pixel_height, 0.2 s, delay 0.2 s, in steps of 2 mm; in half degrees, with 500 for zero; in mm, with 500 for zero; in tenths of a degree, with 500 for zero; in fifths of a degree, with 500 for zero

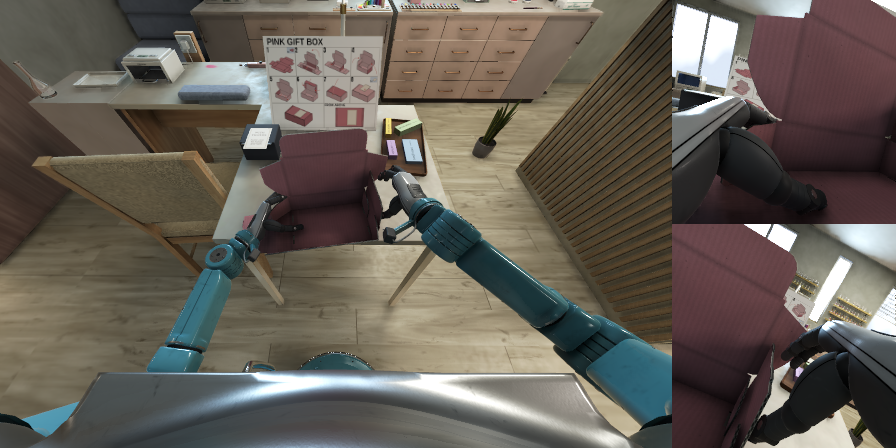R 119 426 373, -30 83 47, 3 -48 88, 82, tips 16 -1 125, 21 96 125, 4 96 125. L -119 516 391, 84 38 39, 21 44 -87, 85, tips 24 -2 125, 21 -101 126, 4 -103 125. Base. Head 0 56. Camera 1322, 0 83 56, 100 0 0

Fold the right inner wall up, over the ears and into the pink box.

R385213439500484493502t501498499i500500500m500500500 L294214397502500504501t470502497i499503501m500500500 B500500500 E500500
